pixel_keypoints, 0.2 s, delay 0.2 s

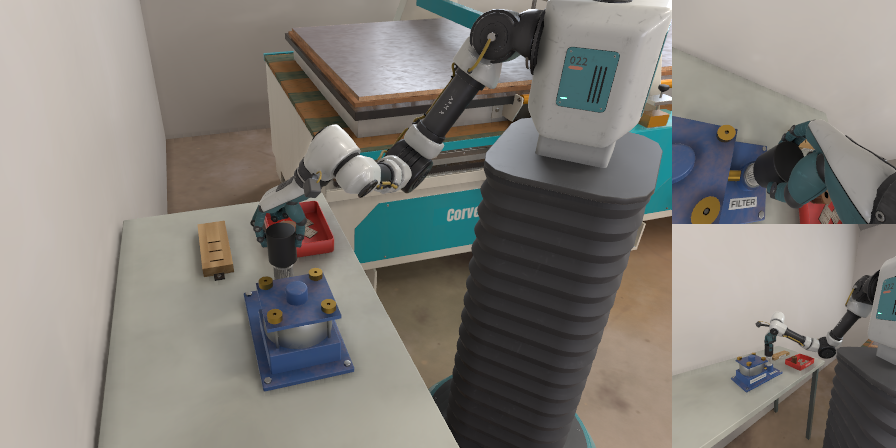R -108 31 1056, 1 85 53, -99 -8 15, 49, tips 15 15 124, 25 79 125, 6 79 125, -10 42 56, -22 41 51. Base. Camera 754, -1 -85 -53

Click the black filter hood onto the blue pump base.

R442454512459534511432531509t503539488i497478496m500479494r500500500l501500500 B500500500
